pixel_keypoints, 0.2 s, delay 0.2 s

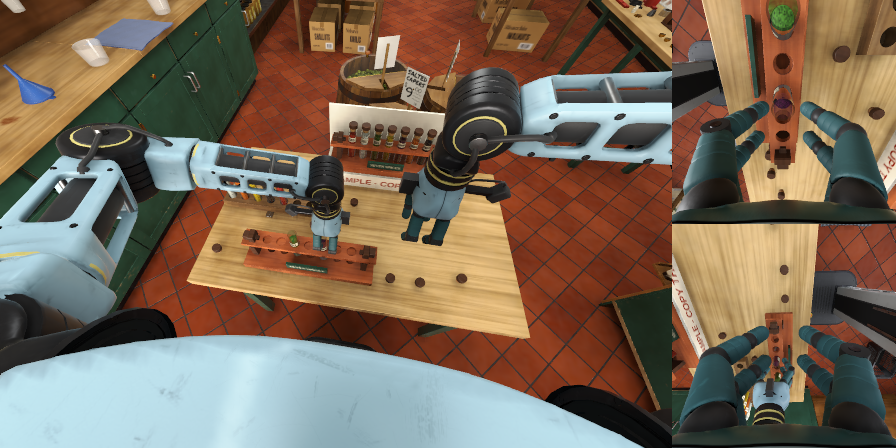R 147 2 433, 0 51 86, -17 85 -50, 30, tips 19 -23 131, 19 23 131, -19 23 131, -19 -23 131. L -19 36 610, 0 50 87, 16 -85 49, 32, tips 19 25 132, 19 -23 132, -19 -30 131, -19 30 131. Base. Head 9 59. Camera 686, 0 -51 -86

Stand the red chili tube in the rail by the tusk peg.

R604435500579485497579516503t500500500i500500500m500499499r500500499 L468429501476462504471491498t500502499i500496499m500504500r500496500 B500500500 E501500
